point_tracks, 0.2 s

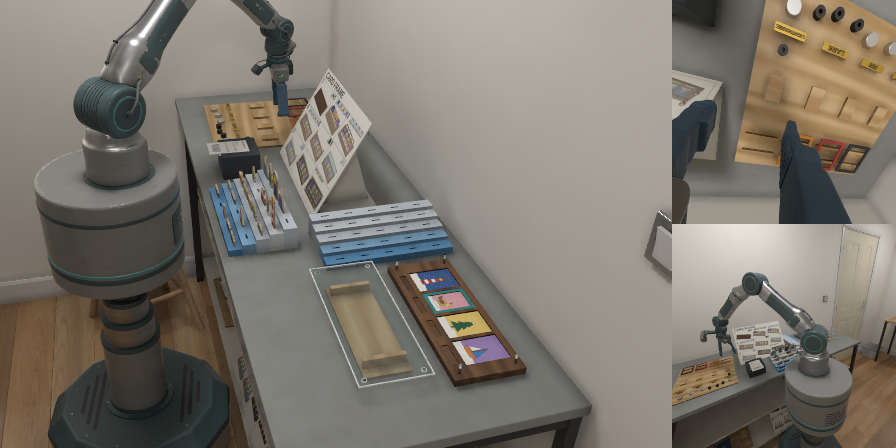R -180 -385 2249, -3 76 65, -24 -64 73, 77. Base. Camera 974, 3 -85 -52
0: (276.9, 66.6, 2.170)
1: (280.5, 108.9, 2.214)
2: (275.1, 93.1, 2.284)
base: (0.000, 0.000, 0.000)

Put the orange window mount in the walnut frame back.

0: (282.5, 66.7, 2.237)
1: (284.9, 107.8, 2.281)
2: (279.4, 92.0, 2.351)
